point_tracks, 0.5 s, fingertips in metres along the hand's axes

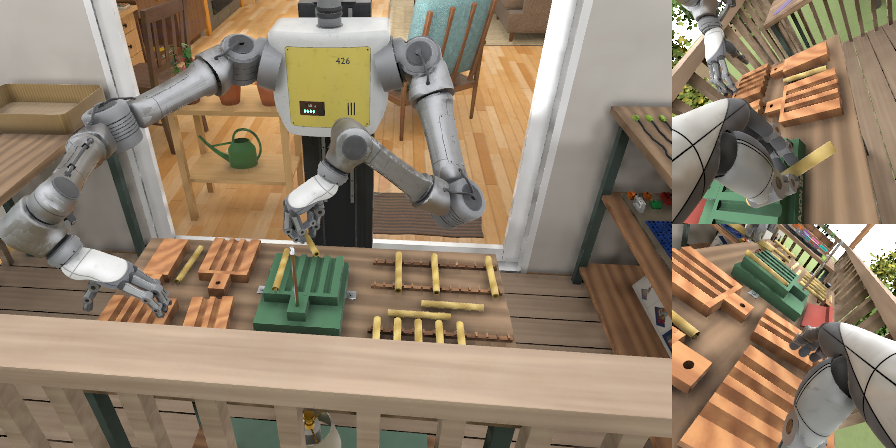R -405 160 1001, 7 82 57, 99 0 -13, 104, tips 7 -26 125, 25 129 124, 7 129 125, -11 130 121. L -66 21 1129, 5 81 59, 93 -25 27, 9, tips 16 -38 134, 26 -62 136, 7 -62 135, -11 -45 62. Base. Camera 1574, -3 -82 -57
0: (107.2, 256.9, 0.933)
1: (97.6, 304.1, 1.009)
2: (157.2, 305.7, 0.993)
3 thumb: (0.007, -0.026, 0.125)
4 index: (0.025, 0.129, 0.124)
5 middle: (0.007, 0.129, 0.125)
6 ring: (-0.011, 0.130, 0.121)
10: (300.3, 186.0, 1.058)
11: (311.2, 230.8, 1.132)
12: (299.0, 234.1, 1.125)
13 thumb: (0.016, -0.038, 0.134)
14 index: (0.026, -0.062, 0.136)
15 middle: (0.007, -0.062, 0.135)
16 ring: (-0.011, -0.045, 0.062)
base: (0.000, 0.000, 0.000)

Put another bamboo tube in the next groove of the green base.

0: (107.1, 257.1, 0.933)
1: (97.5, 304.3, 1.009)
2: (157.1, 305.9, 0.993)
3 thumb: (0.007, -0.027, 0.125)
6 ring: (-0.011, 0.129, 0.121)
10: (289.1, 204.6, 1.008)
11: (297.4, 251.9, 1.079)
12: (288.0, 251.6, 1.080)
13 thumb: (0.016, -0.045, 0.132)
14 index: (0.025, -0.059, 0.134)
15 middle: (0.006, -0.059, 0.133)
16 ring: (-0.011, -0.045, 0.063)
